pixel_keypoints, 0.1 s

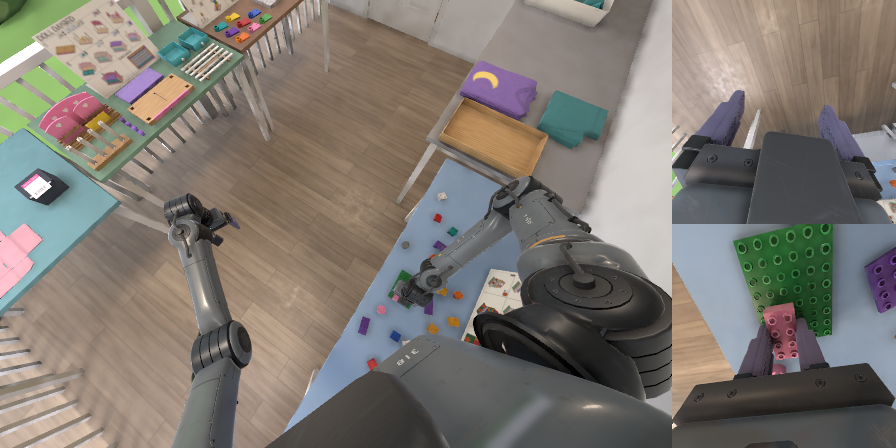R 256 277 889, 0 32 95, 83 52 -18, 31. L -397 30 784, 0 32 95, 85 -50 17, 94. Base. Camera 1730, 0 -32 -95

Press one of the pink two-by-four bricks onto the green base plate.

R572600510560600505565604511 L367494500 B500500500
